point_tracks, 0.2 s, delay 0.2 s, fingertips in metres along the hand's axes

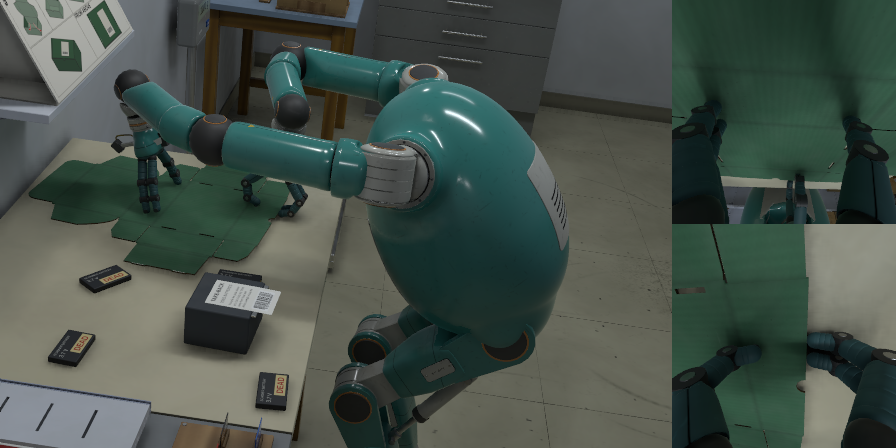R -143 -30 2110, -23 85 48, 95 31 -9, 45, tips 0 -31 129, 12 30 131, -12 31 131. L -367 -69 2100, 21 90 37, 22 -41 88, 126, tips 0 76 145, 12 -75 146, -12 -74 147. Base. Camera 972, 11 -88 -46
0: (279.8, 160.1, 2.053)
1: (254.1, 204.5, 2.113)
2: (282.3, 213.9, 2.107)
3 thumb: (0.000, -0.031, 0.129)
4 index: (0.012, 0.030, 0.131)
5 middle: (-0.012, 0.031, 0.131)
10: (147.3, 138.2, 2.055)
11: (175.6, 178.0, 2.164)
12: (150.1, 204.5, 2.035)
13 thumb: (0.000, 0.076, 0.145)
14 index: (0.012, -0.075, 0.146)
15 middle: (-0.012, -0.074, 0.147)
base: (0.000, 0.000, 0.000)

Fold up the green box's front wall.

0: (287.2, 150.7, 2.038)
1: (250.8, 188.1, 2.095)
2: (277.3, 202.9, 2.096)
3 thumb: (0.000, -0.031, 0.130)
4 index: (0.012, 0.030, 0.130)
5 middle: (-0.012, 0.030, 0.131)
10: (145.7, 144.6, 2.058)
11: (174.1, 183.6, 2.165)
12: (150.2, 210.1, 2.044)
13 thumb: (0.000, 0.066, 0.149)
14 index: (0.012, -0.054, 0.152)
